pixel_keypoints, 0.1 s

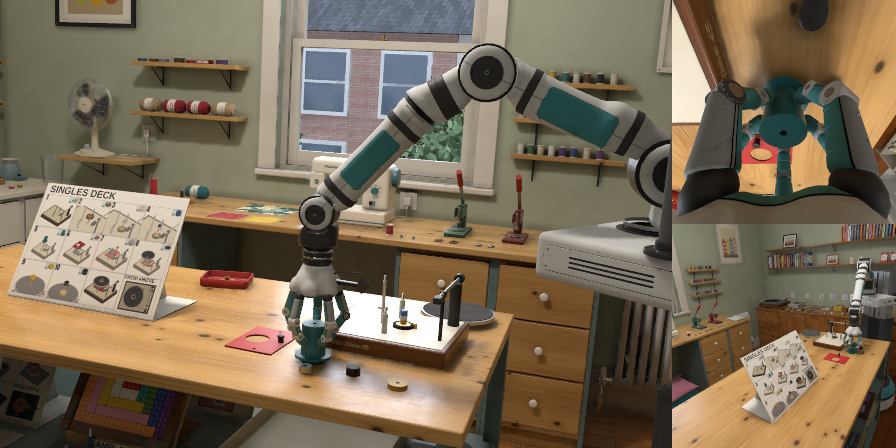R -45 223 1511, -5 98 18, -97 -1 -24, 46, tips 0 -32 146, 30 -10 146, 18 25 146, -18 25 146, -30 -10 146. Base. Camera 538, 5 -98 -17

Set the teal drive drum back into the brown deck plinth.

R480578500489664499465665501t500514494i480506491m487483490r512484490l520507490 B500500500
